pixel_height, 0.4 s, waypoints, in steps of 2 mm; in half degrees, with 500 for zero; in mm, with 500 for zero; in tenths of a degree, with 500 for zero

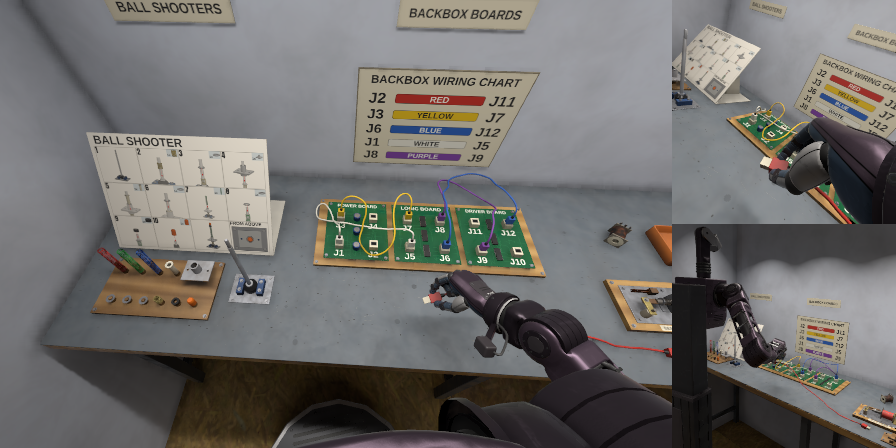R 195 562 234, -38 91 15, -23 -24 94, 4, tips 13 28 104, 13 51 105, 6 38 53, -9 35 48, -18 35 43. Base. Camera 1525, 0 81 59, 100 0 0

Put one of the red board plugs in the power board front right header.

R418269483528471469496t502521491i504480491m500500500r500500500l501499501 B500500500
